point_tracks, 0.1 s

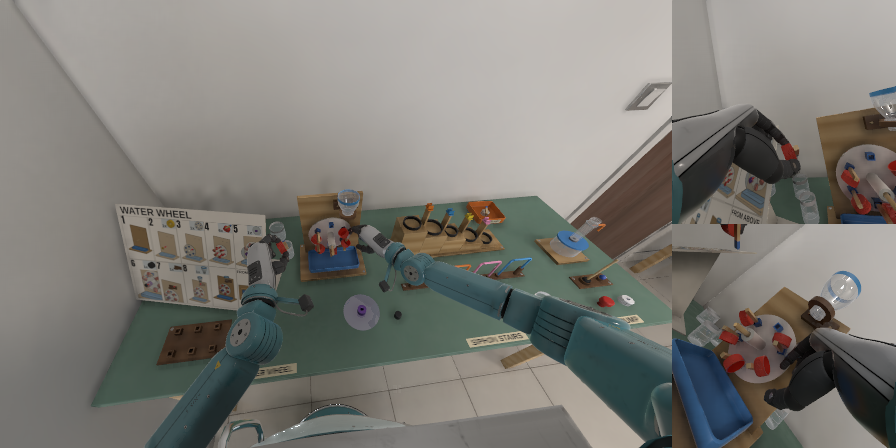R 62 49 721, -43 8 90, -50 -85 -16, 24, tips 15 20 124, 15 73 125, 6 44 74. L -135 60 551, 20 -17 97, 51 86 5, 12, tips 16 -29 124, 16 -67 125, 7 -45 63. Base. Head -6 46. Camera 1445, 0 -69 -72
0: (376.3, 237.2, 0.613)
1: (357.5, 243.9, 0.725)
2: (350.8, 232.5, 0.718)
3: (0.015, 0.020, 0.124)
4: (0.015, 0.073, 0.125)
5: (0.006, 0.044, 0.074)
10: (253.0, 264.2, 0.435)
11: (283.4, 252.8, 0.551)
12: (276.6, 241.7, 0.550)
13: (0.016, -0.029, 0.124)
14: (0.016, -0.067, 0.125)
15: (0.007, -0.045, 0.063)
base: (0.000, 0.000, 0.000)
head: (-0.104, 0.803)

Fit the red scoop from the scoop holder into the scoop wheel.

0: (376.3, 236.9, 0.614)
1: (357.7, 244.0, 0.726)
2: (350.7, 231.9, 0.718)
4: (0.014, 0.078, 0.126)
5: (0.006, 0.043, 0.074)
10: (268.9, 263.3, 0.451)
11: (295.0, 248.2, 0.565)
12: (291.7, 241.0, 0.563)
13: (0.017, -0.049, 0.117)
14: (0.019, -0.046, 0.117)
